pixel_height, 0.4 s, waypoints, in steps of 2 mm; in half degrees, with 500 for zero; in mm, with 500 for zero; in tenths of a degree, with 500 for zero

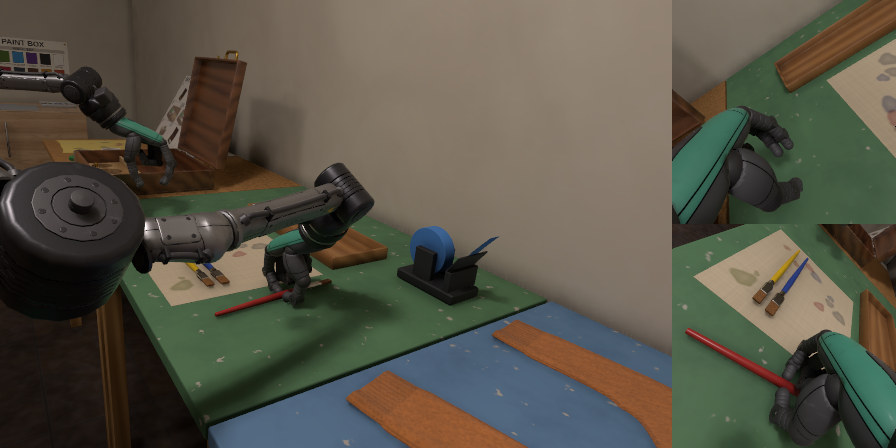R -52 345 657, 1 100 -1, -62 1 79, 1, tips 18 34 106, 19 58 107, 7 44 70, -10 40 62, -21 39 56. L -371 254 981, 12 99 -9, -82 5 -57, 34, tips 15 -22 124, 24 -71 125, 6 -71 125, -10 -40 66, -21 -39 60. Base. Camera 1120, 3 31 95, 100 -8 0

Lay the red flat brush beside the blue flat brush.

R284297390500500500499t501503499i501497499m500500496r500500497l500501497 L151179433500500500501t500501500i500500500m500501500r500500500l500500500 B500500500
